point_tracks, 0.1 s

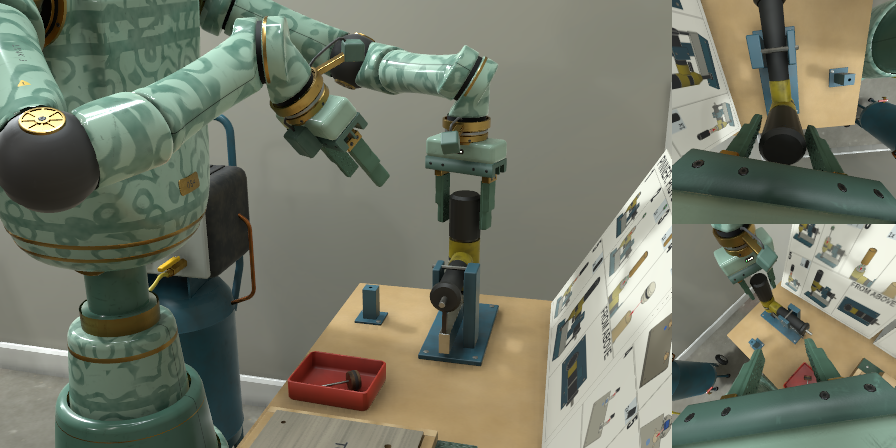R 34 -69 1013, 56 60 57, 56 23 -79, 56. L 194 -11 1199, 3 95 31, -80 -17 58, 60. Base. Camera 1337, -3 -95 -31
0: (307.4, 104.9, 0.944)
1: (344.7, 164.2, 1.043)
2: (380.0, 174.7, 0.983)
10: (465.1, 138.0, 1.162)
11: (440.0, 211.7, 1.222)
12: (487.2, 220.3, 1.176)
base: (0.000, 0.000, 0.000)

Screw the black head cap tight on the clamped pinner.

0: (307.4, 105.0, 0.944)
1: (344.7, 164.2, 1.043)
2: (380.0, 174.7, 0.982)
10: (466.0, 138.2, 1.161)
11: (436.9, 215.2, 1.206)
12: (490.4, 217.0, 1.192)
